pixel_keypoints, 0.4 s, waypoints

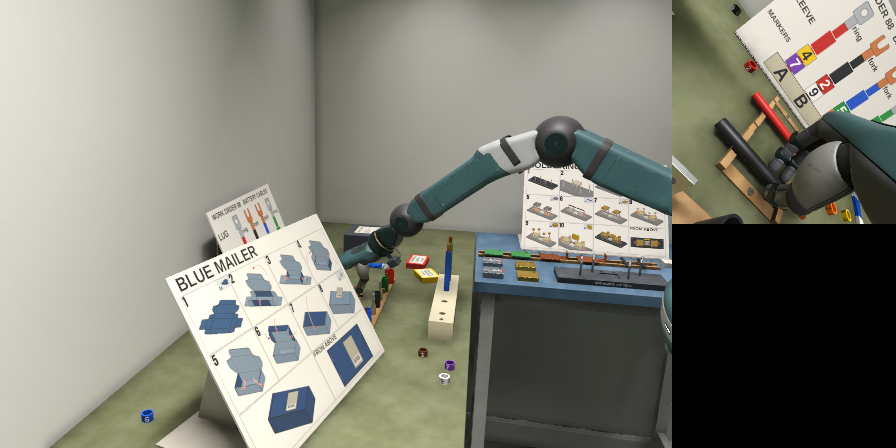R 34 164 1371, -5 89 45, -97 -16 21, 12, tips 15 33 125, 24 61 126, 6 60 126. Base. Camera 1339, 0 -97 -25

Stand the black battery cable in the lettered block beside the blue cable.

R516538501516603502509601500t501506498i499495499m500496499 B500500500
